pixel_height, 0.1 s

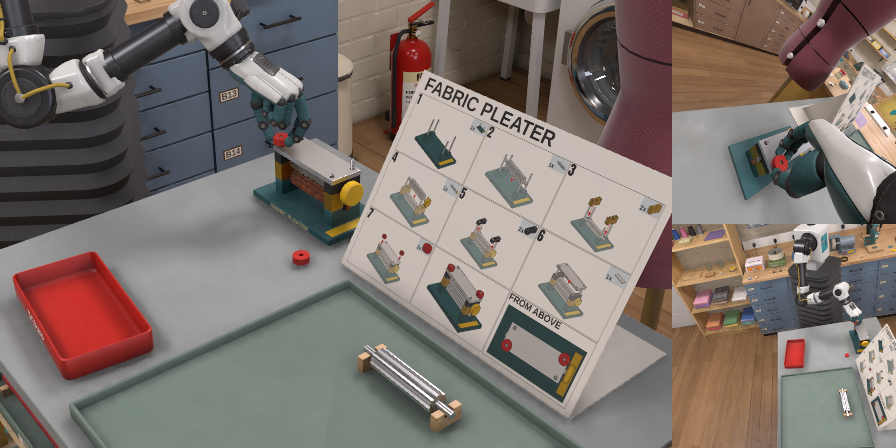R -90 670 1365, 0 100 -1, 97 0 -25, 18, tips 16 31 124, 24 63 125, 7 64 125, -10 42 56, -22 42 51. Base. Camera 786, 0 52 85, 100 0 0

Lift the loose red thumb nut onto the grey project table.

R279134117501448500485t501518494i499493498m499494498r500500500l501500500 B500500500
